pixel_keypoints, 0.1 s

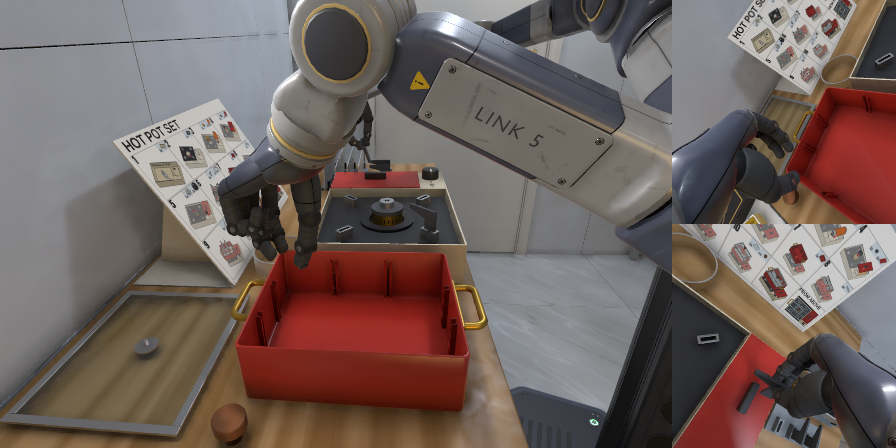R 58 -184 902, 33 82 46, -93 22 28, 0, tips 15 39 124, 23 53 125, 7 54 125, -10 42 56, -22 42 51. L -52 28 425, 5 90 43, 75 25 -61, 24, tips 15 -27 124, 24 -66 125, 7 -66 125, -10 -40 66, -21 -39 60. Base. Camera 399, -5 -90 -43

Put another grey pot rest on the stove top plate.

R504302466526378475517382472t502515494i498490496m499493496r499499501l501500500 L438371500466548497436528503t500500500i500501500m500500500r500500500l500500500 B500500500
